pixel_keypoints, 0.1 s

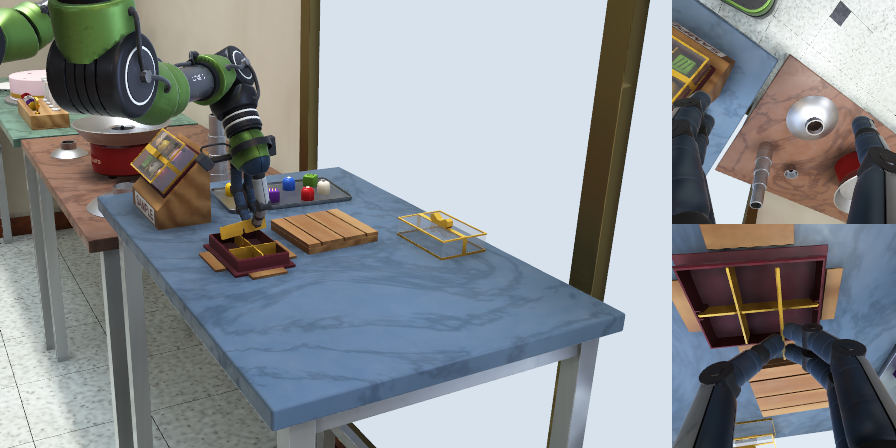R -136 -13 1297, 3 89 46, -51 -38 77, 0, tips 0 -8 145, 12 7 146, -12 6 146. L -475 -258 1537, -2 94 34, -85 -20 49, 126, tips 0 75 145, 12 -74 147, -12 -74 147. Base. Camera 490, 2 -94 -34

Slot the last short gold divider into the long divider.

R412392501421495501416489501t500510495i500492496m500492496 L255210500
